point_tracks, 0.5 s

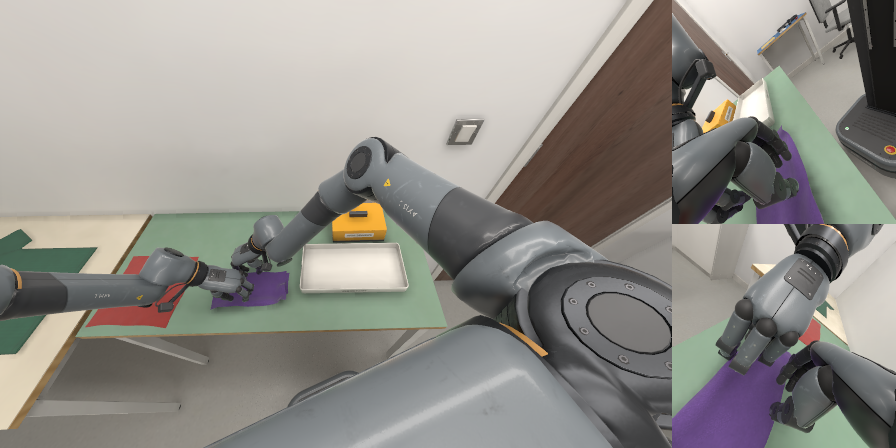R -279 157 741, 1 63 77, -100 3 -1, 25, tips 17 26 123, 25 68 125, 6 67 124, -13 40 67. L -300 221 682, -1 63 78, -99 10 -9, 25, tips 17 -26 123, 25 -68 124, 6 -67 124, -13 -41 66. Base. Camera 736, 0 -63 -78
0: (238.1, 250.9, 0.649)
1: (257.6, 270.2, 0.742)
2: (243.9, 270.6, 0.741)
3: (0.017, 0.026, 0.123)
4: (0.025, 0.068, 0.125)
5: (0.006, 0.067, 0.124)
6: (-0.013, 0.040, 0.067)
10: (221.0, 278.5, 0.588)
11: (228.7, 296.7, 0.680)
12: (244.0, 294.8, 0.684)
13: (0.017, -0.026, 0.123)
14: (0.025, -0.068, 0.124)
15: (0.006, -0.067, 0.124)
16: (-0.013, -0.041, 0.066)
base: (0.000, 0.000, 0.000)

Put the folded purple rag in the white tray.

0: (235.2, 253.3, 0.664)
1: (254.5, 271.6, 0.758)
2: (241.0, 272.7, 0.756)
6: (-0.013, 0.041, 0.067)
10: (229.5, 279.8, 0.609)
11: (236.0, 297.0, 0.701)
12: (250.6, 295.9, 0.704)
15: (0.006, -0.068, 0.124)
16: (-0.013, -0.040, 0.066)
